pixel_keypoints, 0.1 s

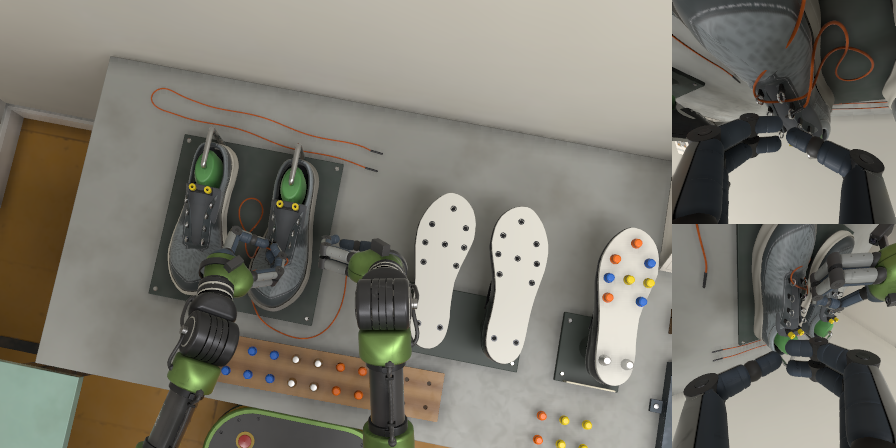R 0 32 1279, -56 -33 76, -82 11 -56, 3, tips 0 -11 129, 12 10 131, -12 9 130. L -115 38 1349, 59 -41 70, -68 -72 15, 3, tips 0 11 129, 12 -10 131, -12 -9 131. Base. Camera 1452, -1 -13 -99

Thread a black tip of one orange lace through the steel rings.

R541567500506526501492528499t500500500i500500500m500500500 L394572499433521502442536504i500500499m500500499 B500500500
